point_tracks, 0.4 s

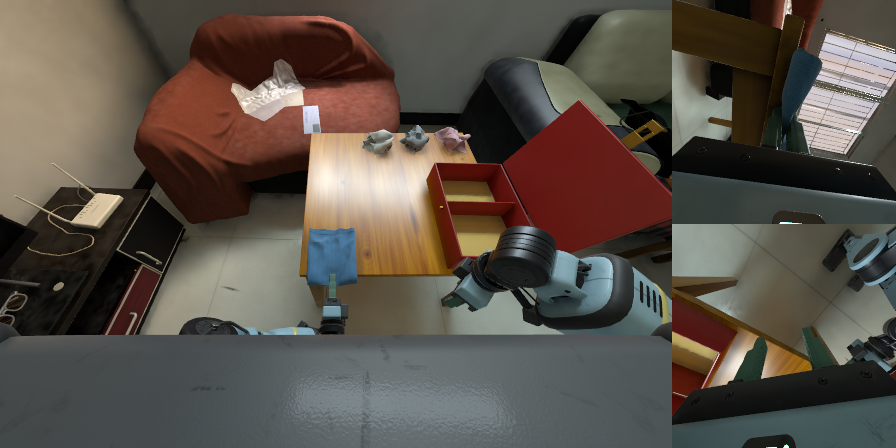R 279 159 515, -1 53 85, -70 60 -38, 50. L -10 169 688, 1 -83 55, -1 -55 -83, 8. Base. Head 0 58. Camera 1218, 0 -53 -85
0: (486.9, 274.7, 0.414)
1: (463.6, 281.5, 0.529)
2: (448.5, 303.3, 0.502)
10: (331.1, 320.1, 0.621)
11: (331.6, 276.5, 0.676)
12: (331.8, 279.7, 0.699)
base: (0.000, 0.000, 0.000)
head: (-0.001, 1.014)

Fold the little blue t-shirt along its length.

10: (331.0, 319.3, 0.611)
11: (331.6, 275.7, 0.671)
12: (331.7, 279.2, 0.693)
